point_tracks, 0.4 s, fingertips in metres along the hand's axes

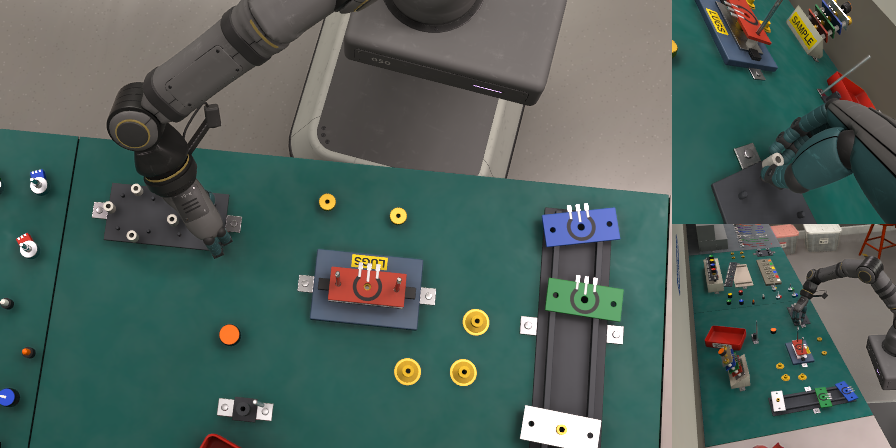R -155 8 1352, 10 24 97, 41 87 -26, 12, tips 13 27 105, 18 51 106, 4 51 106. Base. Camera 1344, -1 -21 -98
0: (195.3, 205.4, 1.237)
1: (212.1, 218.3, 1.357)
2: (221.3, 239.4, 1.348)
3 thumb: (0.013, 0.027, 0.105)
4 index: (0.018, 0.051, 0.106)
5 middle: (0.004, 0.051, 0.106)
base: (0.000, 0.000, 0.000)

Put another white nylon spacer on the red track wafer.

0: (194.0, 202.8, 1.219)
1: (212.9, 220.0, 1.337)
2: (218.8, 233.5, 1.332)
3 thumb: (0.013, 0.030, 0.103)
4 index: (0.018, 0.048, 0.104)
5 middle: (0.004, 0.049, 0.106)
